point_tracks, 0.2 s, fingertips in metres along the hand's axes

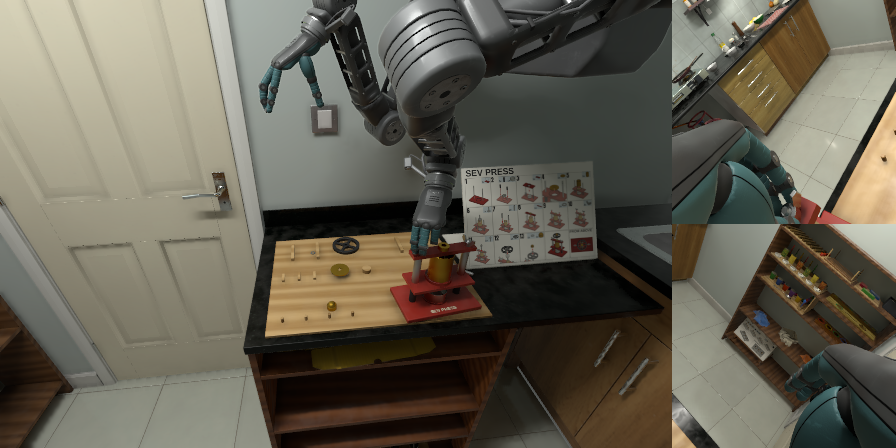R -92 -265 685, 2 86 52, -94 20 -29, 96, tips 15 -12 123, 21 106 124, 4 106 125, -13 107 122. L 193 53 711, 2 86 51, 40 -47 79, 7, tips 14 -35 124, 23 -58 125, 5 -56 124, -10 -43 55. Base. Camera 1465, -2 -86 -51
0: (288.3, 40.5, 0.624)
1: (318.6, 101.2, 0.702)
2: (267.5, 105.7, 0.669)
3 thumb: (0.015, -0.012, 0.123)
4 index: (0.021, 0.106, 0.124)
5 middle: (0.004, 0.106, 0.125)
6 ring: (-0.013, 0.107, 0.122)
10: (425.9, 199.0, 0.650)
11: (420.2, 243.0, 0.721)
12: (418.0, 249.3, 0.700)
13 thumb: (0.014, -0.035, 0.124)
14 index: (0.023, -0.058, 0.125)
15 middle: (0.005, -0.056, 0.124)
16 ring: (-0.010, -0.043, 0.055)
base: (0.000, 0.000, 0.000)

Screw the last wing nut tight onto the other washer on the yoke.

0: (288.0, 40.2, 0.623)
1: (318.3, 101.0, 0.702)
2: (267.1, 105.5, 0.668)
10: (425.4, 197.1, 0.647)
11: (419.5, 242.0, 0.716)
12: (418.1, 246.7, 0.700)
13 thumb: (0.014, -0.037, 0.124)
14 index: (0.023, -0.057, 0.125)
15 middle: (0.005, -0.055, 0.124)
